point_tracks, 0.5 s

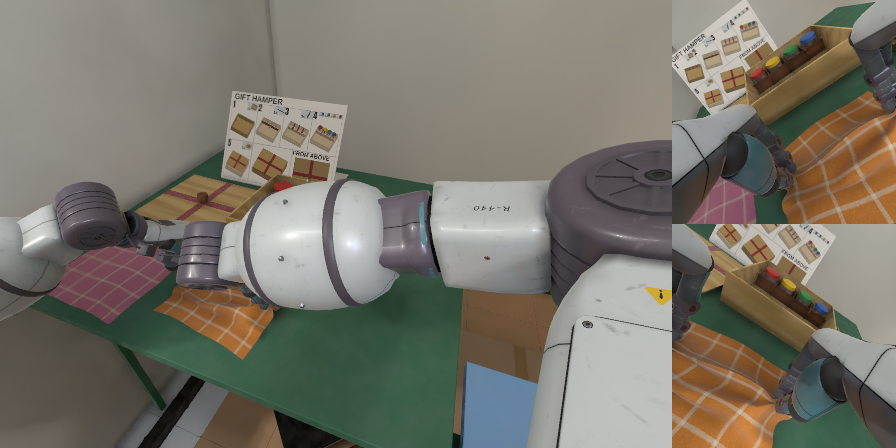R -146 151 669, -1 79 61, 39 -56 74, 0, tips 19 47 154, 29 62 155, 7 63 155. L -324 108 722, -1 81 59, -38 54 -75, 0, tips 21 -49 154, 33 -63 155, 6 -61 154. Base. Camera 1376, 1 -80 -60
0: (256.1, 253.0, 0.596)
1: (261.6, 299.4, 0.662)
2: (266.9, 292.4, 0.677)
3: (0.019, 0.047, 0.154)
4: (0.029, 0.062, 0.155)
5: (0.007, 0.063, 0.155)
10: (174.2, 228.8, 0.650)
11: (186.1, 274.5, 0.714)
12: (192.6, 268.7, 0.729)
13: (0.021, -0.049, 0.154)
14: (0.033, -0.063, 0.155)
15: (0.006, -0.061, 0.154)
base: (0.000, 0.000, 0.000)

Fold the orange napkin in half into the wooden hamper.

0: (254.1, 238.1, 0.578)
1: (259.9, 287.8, 0.643)
2: (265.4, 280.9, 0.657)
3: (0.025, 0.078, 0.141)
4: (0.028, 0.043, 0.146)
5: (0.007, 0.052, 0.149)
10: (170.0, 214.0, 0.631)
11: (182.6, 262.5, 0.694)
12: (189.3, 256.7, 0.709)
13: (0.025, -0.079, 0.141)
14: (0.029, -0.042, 0.146)
15: (0.007, -0.053, 0.150)
